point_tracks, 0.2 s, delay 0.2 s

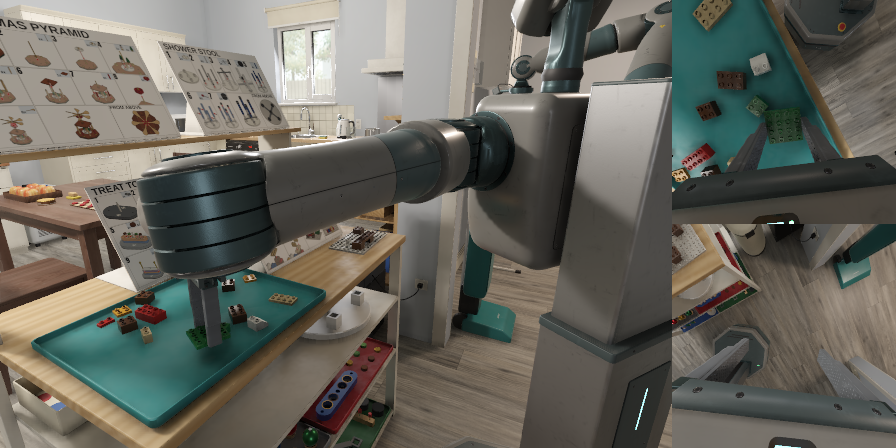R 583 -234 1242, 1 96 30, 91 -14 40, 128. L -243 200 715, 1 95 30, 61 23 -76, 63. Base. Camera 458, -1 -95 -30
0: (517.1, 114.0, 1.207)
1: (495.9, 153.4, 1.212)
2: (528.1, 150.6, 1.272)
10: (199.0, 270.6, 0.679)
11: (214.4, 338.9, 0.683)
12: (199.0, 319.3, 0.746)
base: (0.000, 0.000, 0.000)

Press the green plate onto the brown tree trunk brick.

0: (516.9, 114.0, 1.207)
1: (495.6, 153.4, 1.213)
2: (527.9, 150.7, 1.273)
10: (240.1, 246.5, 0.779)
11: (249.5, 306.1, 0.784)
12: (240.5, 291.7, 0.846)
